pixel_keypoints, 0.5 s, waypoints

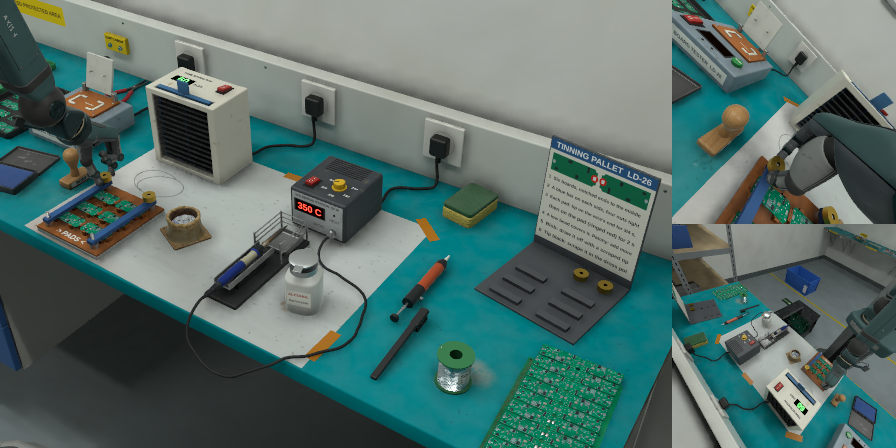R -441 -95 1586, 0 80 60, 52 -51 68, 9, tips 15 29 124, 16 63 126, 6 44 70. Base. Camera 917, 0 -80 -60

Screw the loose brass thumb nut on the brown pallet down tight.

R259342500263431499276418501t488498500i511502500m500500499
